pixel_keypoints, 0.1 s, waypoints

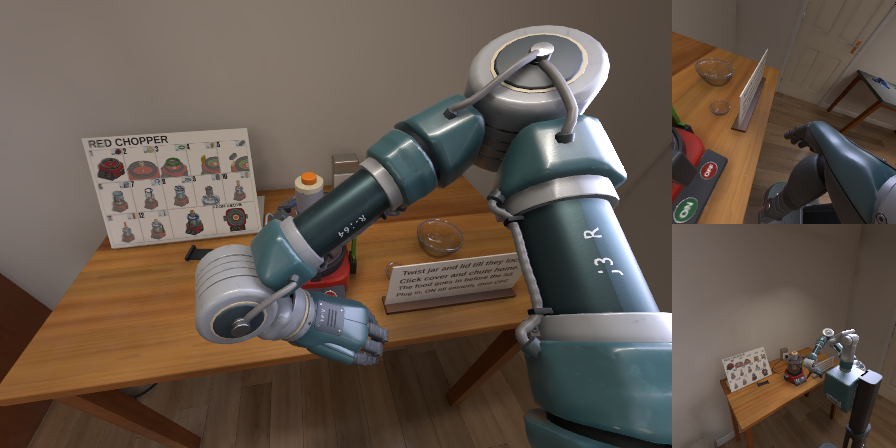R 5 167 422, -1 53 84, 99 9 -4, 96, tips 15 -12 123, 21 106 124, 4 106 125, -13 107 122, -27 101 104. Base. Camera 555, 0 -74 -67

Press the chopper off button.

done
